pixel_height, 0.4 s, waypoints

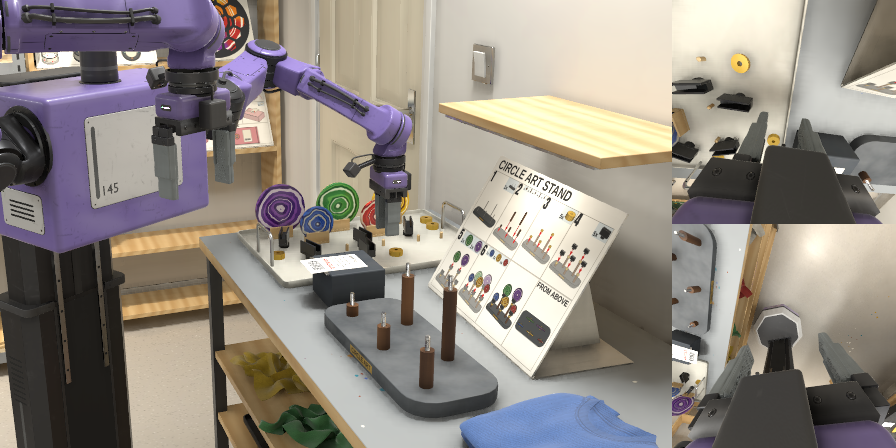R -188 306 1158, 0 100 0, -60 0 -80, 94. L 108 561 1759, 0 100 -1, 31 -1 -95, 45. Base. Camera 665, 0 30 95, 100 0 0

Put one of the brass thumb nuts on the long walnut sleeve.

R196181359 L395230062501493500500
